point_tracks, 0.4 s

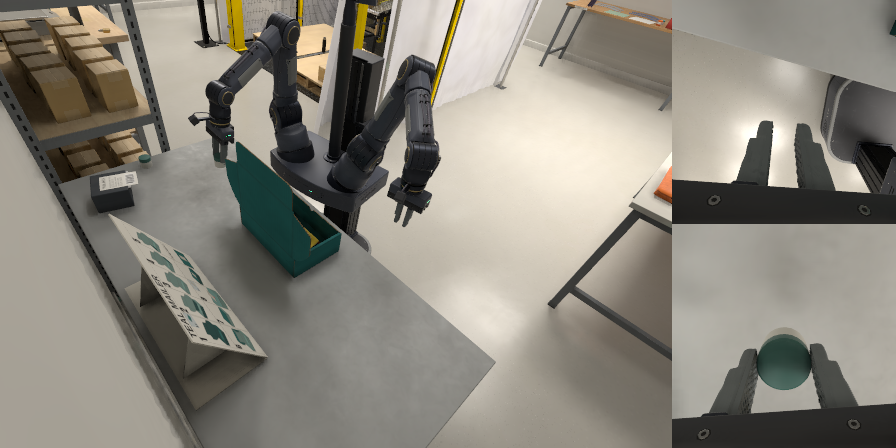R -412 -240 1264, -21 76 61, -66 -57 49, 41. L 194 -12 1059, -10 72 69, -79 -48 38, 18. Base. Camera 885, 10 -72 -69
0: (218.9, 123.5, 1.190)
1: (223.1, 159.3, 1.249)
2: (214.4, 151.1, 1.278)
10: (410.4, 187.4, 0.976)
11: (395.1, 216.1, 1.066)
12: (405.9, 222.2, 1.052)
base: (0.000, 0.000, 0.000)

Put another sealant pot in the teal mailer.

0: (241.4, 129.0, 1.176)
1: (244.5, 164.8, 1.235)
2: (235.6, 156.7, 1.264)
10: (410.5, 187.4, 0.976)
11: (395.1, 216.1, 1.066)
12: (406.0, 222.1, 1.052)
